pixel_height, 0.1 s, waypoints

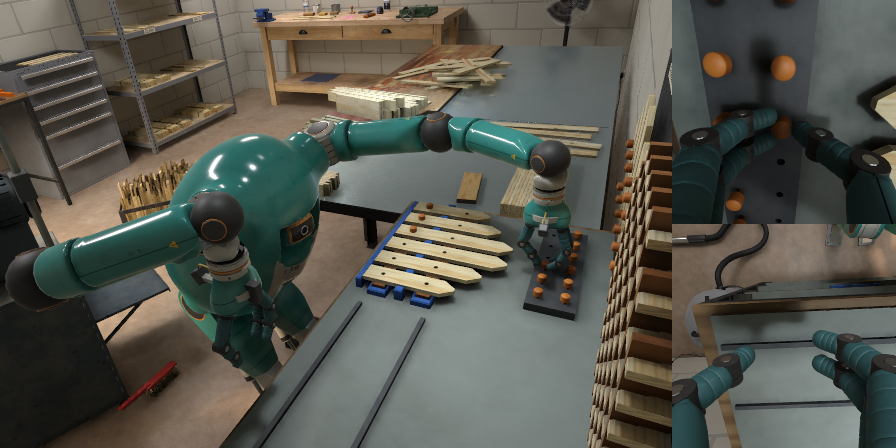R -191 546 580, 0 100 0, 46 0 89, 48, tips 0 -33 145, 12 32 147, -12 32 146. L 391 634 865, 6 100 -3, -88 7 48, 12, tips 0 15 145, 12 -14 146, -12 -14 146. Base. Camera 691, -5 50 86, 100 9 0

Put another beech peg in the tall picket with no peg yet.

R248343145502500500501t500500500i500499500m500500500 L544260057500500500494t500497500i500503500m500502500 B500500500
